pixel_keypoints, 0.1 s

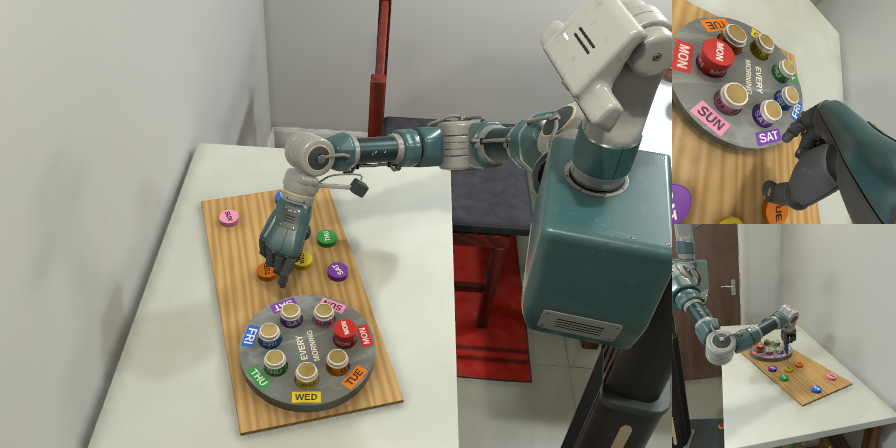R -85 83 1392, -11 67 73, -31 68 -67, 33, tips 15 13 125, 15 80 125, 6 44 74, -10 40 66, -21 39 59. Base. Camera 1110, 1 -72 -69

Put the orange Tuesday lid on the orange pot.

R454498522447545520437571523t500499500i500500500m500499499r500500500l500500500 B500500500
